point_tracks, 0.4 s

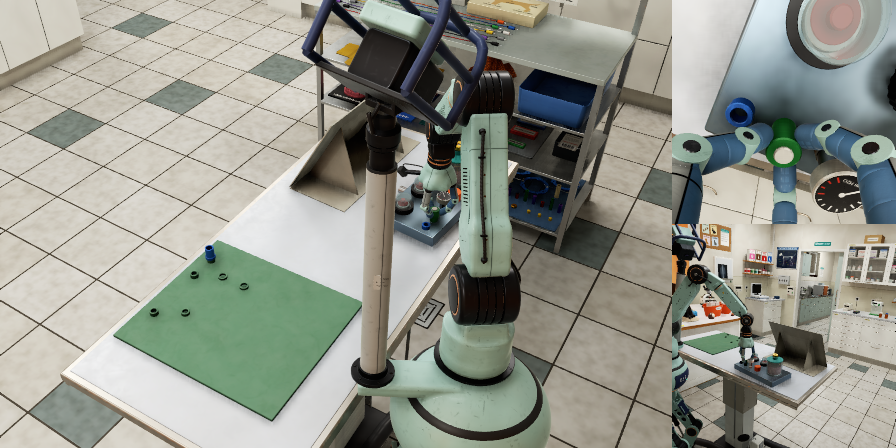R 256 -36 1838, 1 76 64, 63 -50 59, 20, tips 0 -18 145, 15 9 146, -16 10 145. Base. Camera 1225, 0 -76 -64
0: (437.2, 171.7, 1.760)
1: (429.0, 212.8, 1.826)
2: (437.4, 205.3, 1.849)
3: (0.000, -0.018, 0.145)
4: (0.015, 0.009, 0.146)
5: (-0.016, 0.010, 0.145)
base: (0.000, 0.000, 0.000)

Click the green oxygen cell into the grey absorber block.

0: (437.4, 171.1, 1.759)
1: (429.4, 212.1, 1.825)
2: (437.4, 204.9, 1.848)
3: (0.000, -0.019, 0.146)
4: (0.016, 0.010, 0.146)
5: (-0.017, 0.011, 0.145)
